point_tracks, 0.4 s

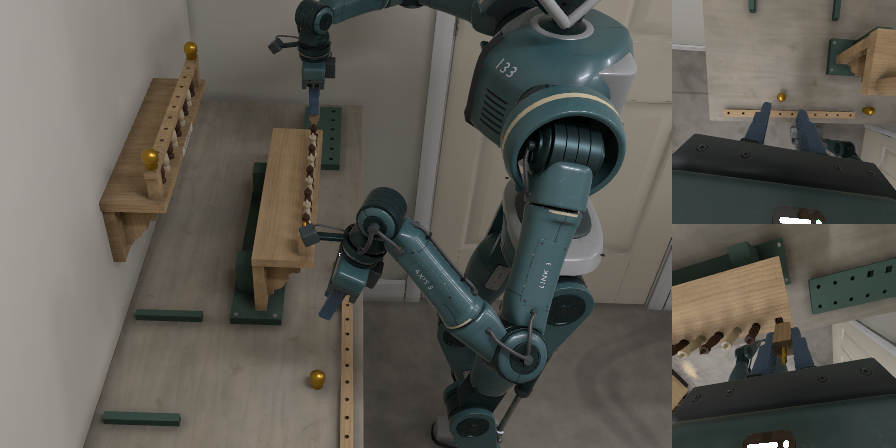R -47 -260 1647, -1 76 65, 3 -65 76, 21. L -10 125 1203, -36 67 65, 20 -62 76, 36. Base. Camera 1094, 2 -77 -64
0: (313.2, 55.6, 1.570)
1: (313.0, 109.9, 1.632)
2: (314.0, 100.1, 1.663)
10: (357.4, 252.8, 1.126)
11: (332.4, 288.8, 1.225)
12: (325.3, 313.2, 1.182)
base: (0.000, 0.000, 0.000)

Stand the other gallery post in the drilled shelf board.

0: (312.9, 63.8, 1.573)
1: (312.9, 115.3, 1.642)
2: (313.4, 110.4, 1.658)
10: (357.2, 252.6, 1.126)
11: (332.2, 288.6, 1.225)
12: (325.1, 313.0, 1.182)
